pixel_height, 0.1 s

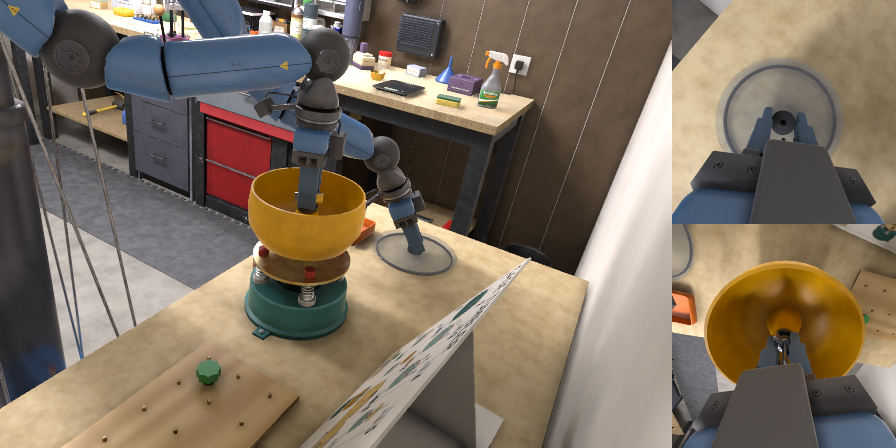R -1 352 747, 0 100 0, -15 0 -99, 19. L 249 542 978, 50 87 -3, -5 0 -100, 33. Camera 572, 6 47 88, 99 -12 0

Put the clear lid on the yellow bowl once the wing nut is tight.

R308197219500551500481 L416242029500500500467
